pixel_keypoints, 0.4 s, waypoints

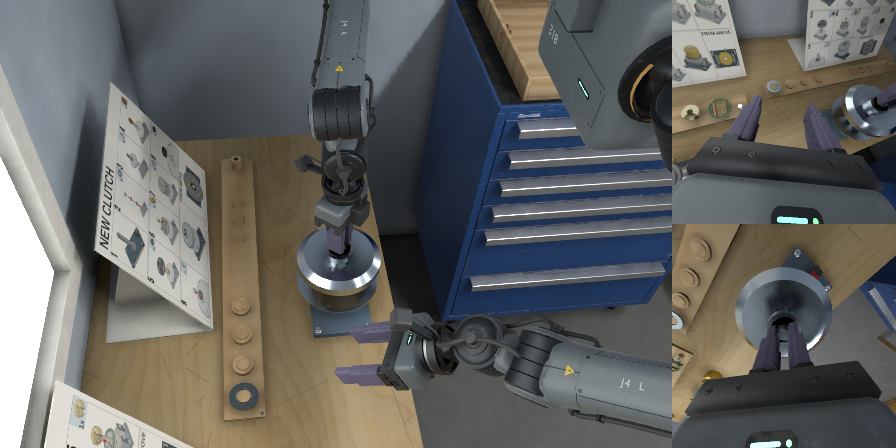R 7 30 1196, -3 66 75, 52 -63 58, 16. L 26 190 977, -80 17 58, 31 -70 64, 60. Base. Camera 1073, 3 -66 -75

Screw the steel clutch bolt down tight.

R505453501495524508511522493 L589685501 B500500500
